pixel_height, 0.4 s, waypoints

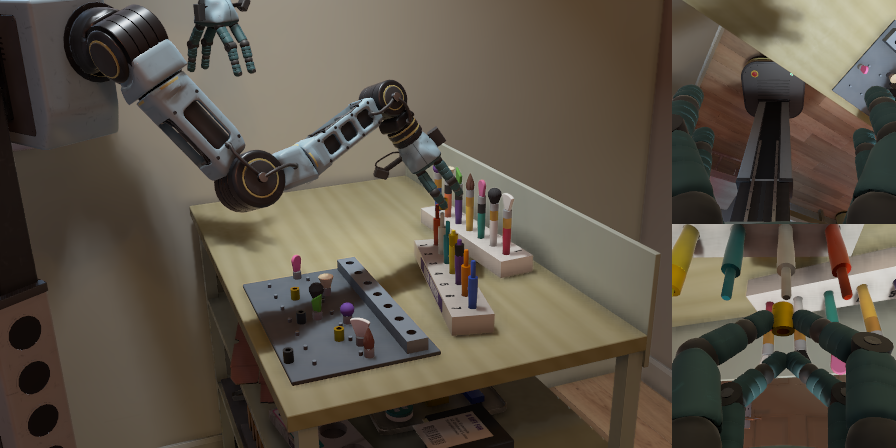R 191 455 1362, 55 84 4, -8 0 100, 11, tips 19 -14 130, 19 13 130, -19 8 131, -19 -4 131. L -239 221 1525, 0 100 0, 78 0 -62, 112, tips 19 66 131, 19 -66 131, -19 -66 131, -19 66 131. Base. Camera 610, -2 35 94, 100 5 0

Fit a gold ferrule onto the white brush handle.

R448194154500500500489t500502500i500497499m500495498r500505498 L219065390500500500500 B500500500
